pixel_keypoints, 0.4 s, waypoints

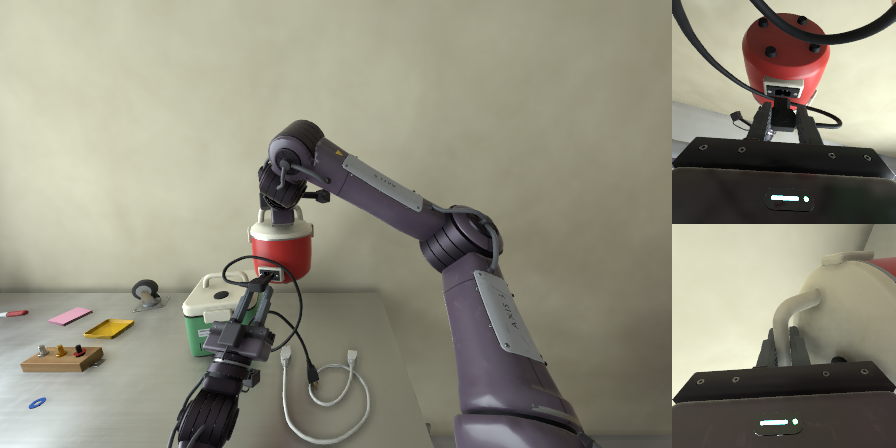R -148 -37 590, -27 16 95, 11 98 -13, 14. L -164 145 479, 15 -76 64, -98 -4 18, 31. Camera 511, 0 -97 -24

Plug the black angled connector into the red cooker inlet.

R445457497443471496444482499 L404686526422594516430595528
